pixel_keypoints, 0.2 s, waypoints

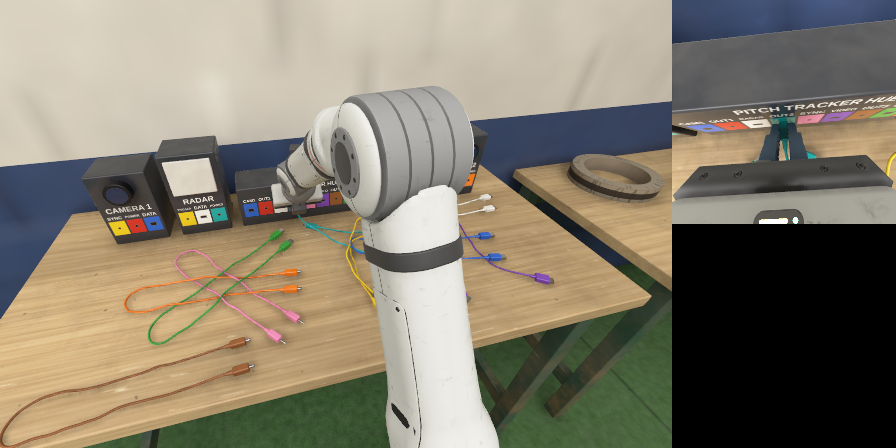R -105 -49 832, -15 22 96, 97 -14 19, 12. Base. Head -12 38. Camera 530, 0 -79 -61

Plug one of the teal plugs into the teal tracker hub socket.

R461450499451473498467470500 B499500500 E504502
